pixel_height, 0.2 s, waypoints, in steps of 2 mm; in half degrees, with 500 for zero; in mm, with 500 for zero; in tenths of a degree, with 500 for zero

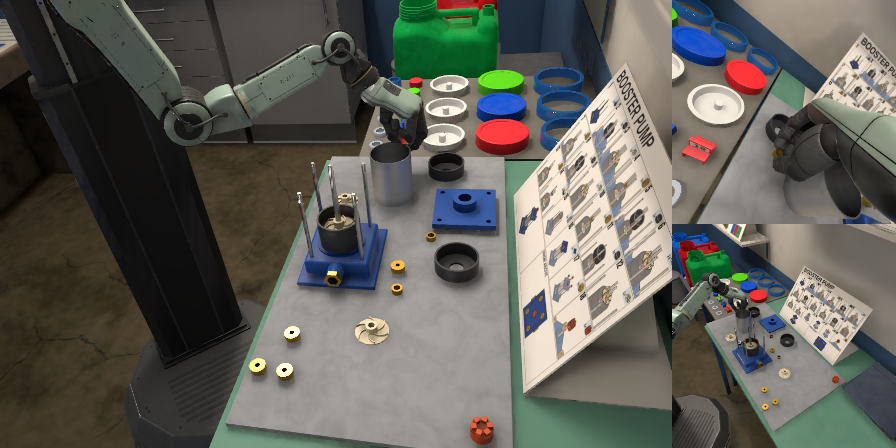R 72 660 1125, 1 100 0, 95 0 -31, 11, tips 19 41 148, 31 72 150, 8 69 150, -13 49 73. Base. Camera 1548, -8 61 79, 99 13 0

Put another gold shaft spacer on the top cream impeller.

R398128466500501501489t501505499i499497499m500498499r500500499 B500500500
